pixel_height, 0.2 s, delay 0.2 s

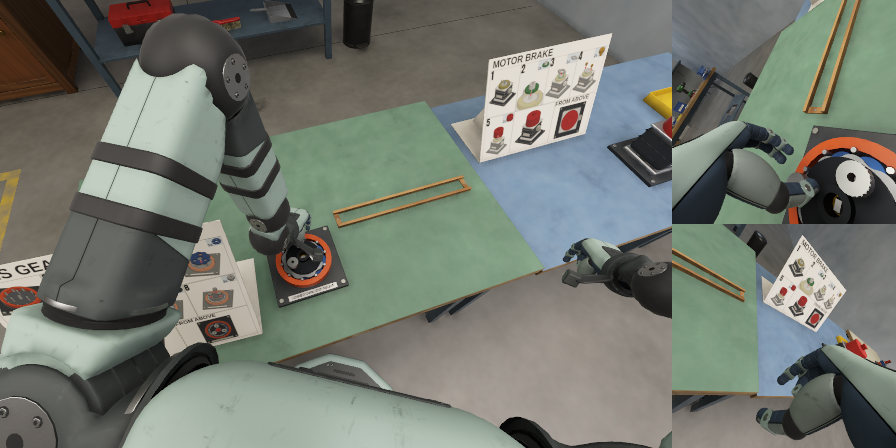R 447 546 213, 0 100 1, 38 -1 93, 20, tips 12 16 104, 13 62 105, 5 36 62, -8 34 55. L -84 640 335, 1 100 0, -20 0 -98, 37, tips 21 -15 104, 20 -65 106, 5 -65 105, -8 -33 55. Base. Head 12 60. Camera 718, 0 87 50, 100 0 0

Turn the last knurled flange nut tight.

R567268172500500500501t500500500i500499500m500500500r500500500 L297228077500500501506t489505501i500499500m500500500r500500499 B500500500 E500500
